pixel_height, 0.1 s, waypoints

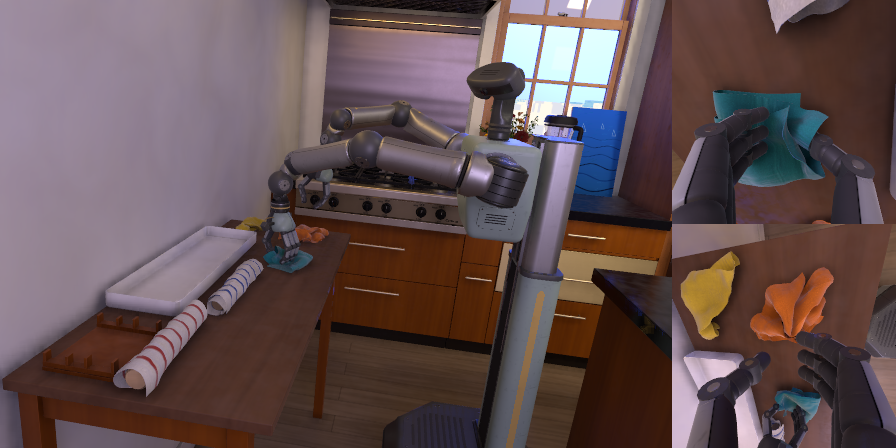R -57 394 1715, -23 97 3, 96 23 -14, 31, tips 0 -25 145, 23 23 146, 0 23 147, -23 23 146. L -136 517 1449, 4 100 0, -86 4 51, 38, tips 0 30 145, 23 -26 147, 0 -25 147, -23 -26 147. Base. Camera 545, 2 27 96, 100 -8 0

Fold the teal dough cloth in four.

R310200152500500500499t500500500i500500500m500500500r500501500 L276253031501500507511t500504500i500494500m500493499r500494500 B500500500
